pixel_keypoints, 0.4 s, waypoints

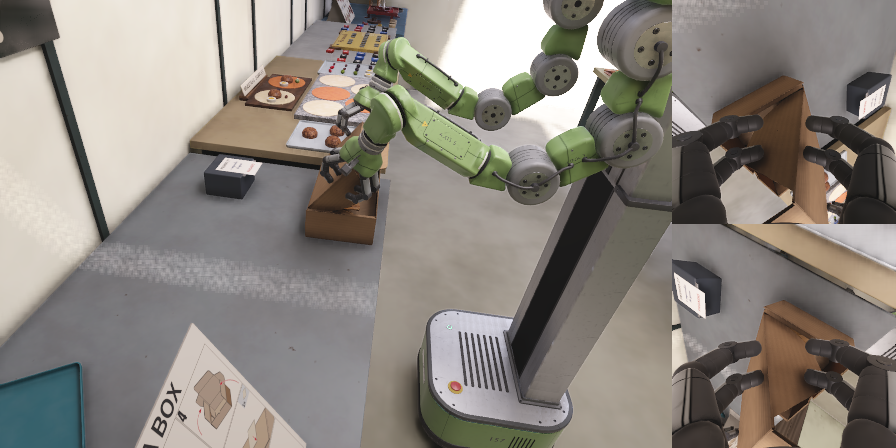R 49 -250 1275, -45 83 33, 83 25 50, 43, tips 18 -29 131, 18 29 131, -18 30 131, -18 -30 131. L 14 -89 1045, -39 53 76, -74 -66 8, 41, tips 19 29 131, 18 -29 131, -18 -29 131, -18 29 131. Base. Camera 697, 7 -81 -58

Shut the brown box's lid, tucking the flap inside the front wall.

R537318507510370509525379505t500500500i500500500m500500500r500503500 L529400506497435505516460505t500500500i500500500m500501500r500499500 B500500500
